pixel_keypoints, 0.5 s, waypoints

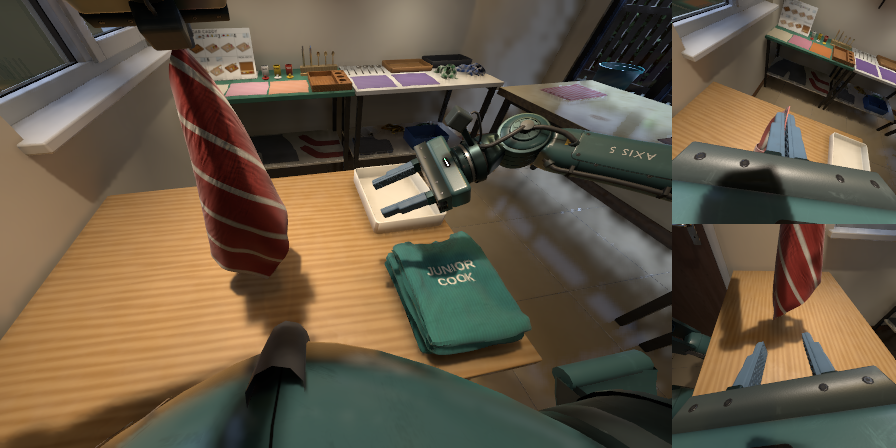R 84 -48 419, -88 35 32, -17 -87 47, 50. L -181 -219 279, -32 -23 92, 93 -27 25, 2. Base. Head -10 46. Camera 1316, 0 -69 -72

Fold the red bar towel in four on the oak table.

L301124522351209499336210503 B500500500
